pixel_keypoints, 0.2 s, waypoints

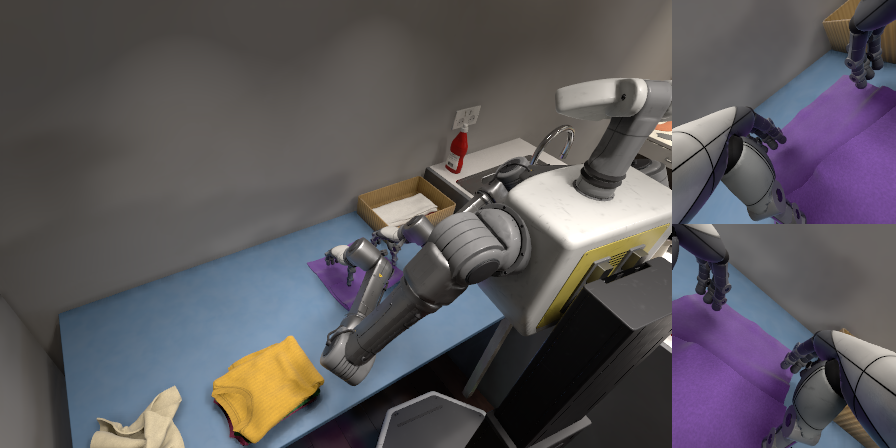R 171 109 1446, -8 73 68, -60 -58 56, 88, tips 10 -2 134, 25 101 136, 6 105 135, -11 105 132. L 24 163 1379, -8 73 68, 50 62 -60, 89, tips 10 1 134, 24 -104 136, 7 -104 135, -11 -105 132. Base. Camera 1081, 5 -75 -66

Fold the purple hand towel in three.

R546499513550547514533523510t501505500i500497499m500493500r500494500 L503527506507576509493549503t502491500i500506500m500507500r500506500 B500500500
